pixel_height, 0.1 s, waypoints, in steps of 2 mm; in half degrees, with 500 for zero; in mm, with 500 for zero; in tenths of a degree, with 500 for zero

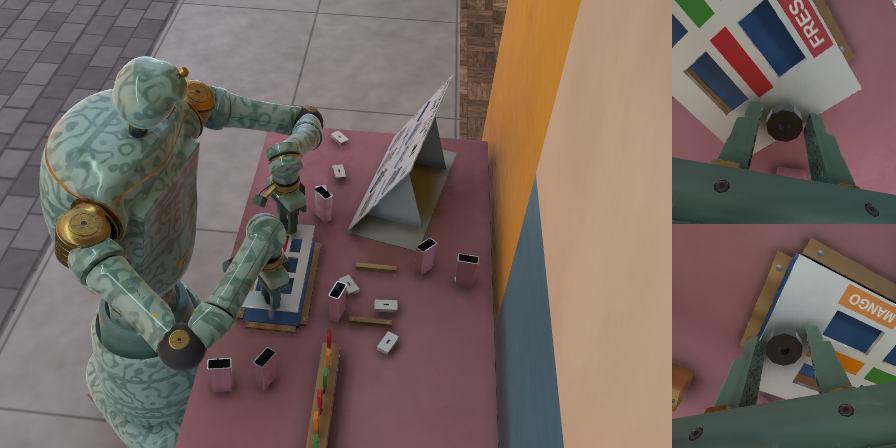R -133 1341 1102, -1 100 1, -52 -1 85, 38. L -105 1340 1339, 0 100 0, -55 0 83, 38. Base. Camera 2244, 1 71 71, 100 -1 0

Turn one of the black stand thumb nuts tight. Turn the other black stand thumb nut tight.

R269296452500492500500 L287222452501491501500 B499500500
